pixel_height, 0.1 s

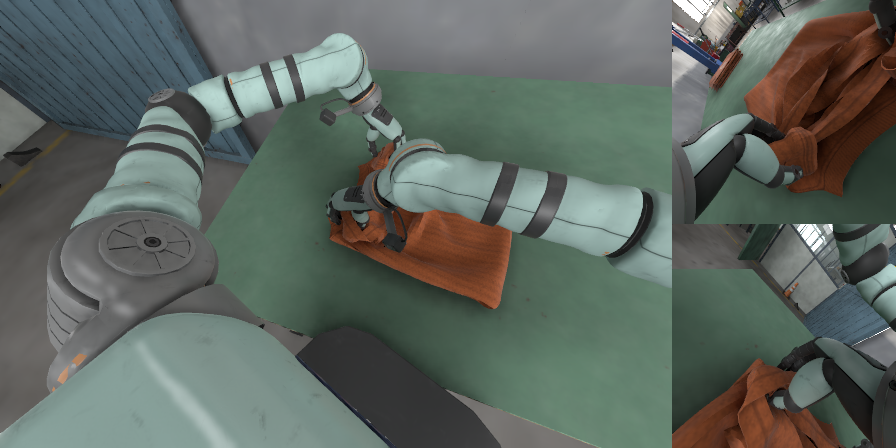R -35 430 249, -8 100 4, -90 -9 42, 26, tips 12 20 104, 18 59 105, 4 59 105. L 47 430 416, -8 100 3, -91 -8 40, 25, tips 12 -21 104, 18 -58 105, 4 -58 105. Base. Head 38 50. Camera 468, -12 86 50, 99 14 0

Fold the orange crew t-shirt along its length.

R345221038501500501504t500498500i500502500m500502500 L380155037501500502505t500502500i500498500m500497500 B500500500
